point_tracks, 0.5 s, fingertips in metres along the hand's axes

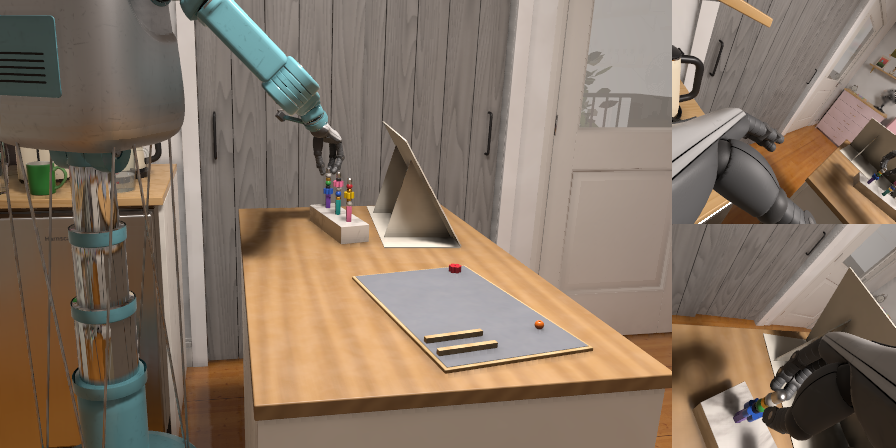R -24 -148 1691, -1 97 25, 68 -18 71, 18, tips 15 30 124, 23 63 125, 6 63 125. L -679 -326 1745, 84 47 -26, -36 12 -93, 96, tips 15 12 123, 21 -106 124, 4 -106 125. Base. Camera 463, 2 -96 -27
0: (326.7, 124.0, 1.661)
1: (321.3, 169.3, 1.678)
2: (331.0, 167.7, 1.705)
3 thumb: (0.015, 0.030, 0.124)
4 index: (0.023, 0.063, 0.125)
5 middle: (0.006, 0.063, 0.125)
10: (61.7, 89.0, 1.776)
11: (77.5, 105.8, 1.691)
12: (107.2, 107.8, 1.799)
13 thumb: (0.015, 0.012, 0.123)
14 index: (0.021, -0.106, 0.124)
15 middle: (0.004, -0.106, 0.125)
base: (0.000, 0.000, 0.000)

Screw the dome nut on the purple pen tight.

0: (328.4, 123.7, 1.660)
1: (328.1, 169.4, 1.673)
2: (327.2, 166.9, 1.710)
4 index: (0.023, 0.064, 0.125)
10: (61.8, 89.1, 1.776)
11: (77.6, 105.9, 1.691)
12: (107.2, 107.9, 1.799)
